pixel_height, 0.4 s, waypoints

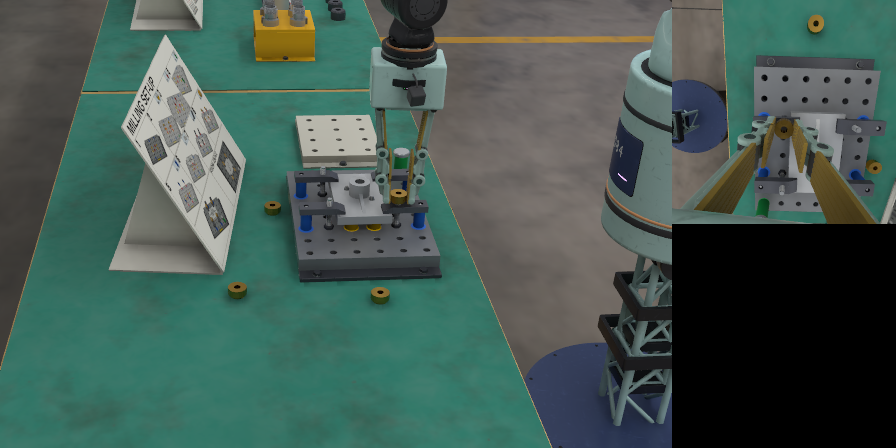R 137 804 1508, 0 100 0, -100 0 0, 29. Camera 904, 2 50 86, 100 -3 0

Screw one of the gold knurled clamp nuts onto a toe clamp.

R398187099500575500471
